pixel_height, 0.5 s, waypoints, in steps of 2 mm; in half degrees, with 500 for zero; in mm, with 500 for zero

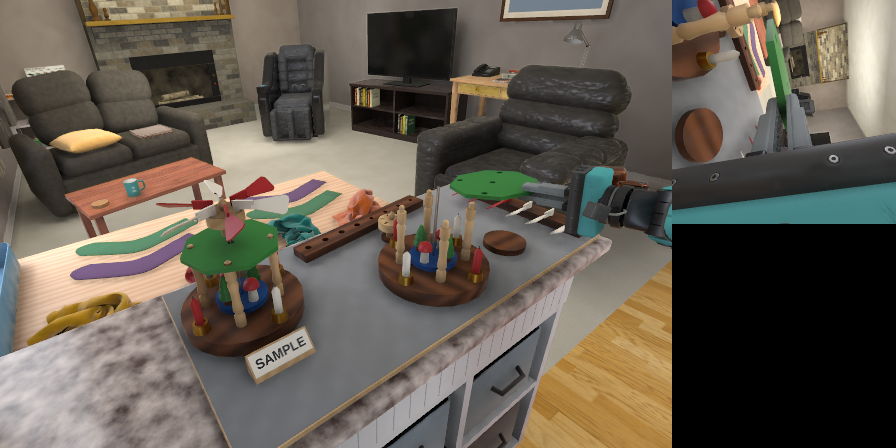R 349 308 654, -66 11 74, -7 -99 8, 7. Camera 1350, -3 48 88, 100 5 0

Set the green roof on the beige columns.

R492179542507438510493
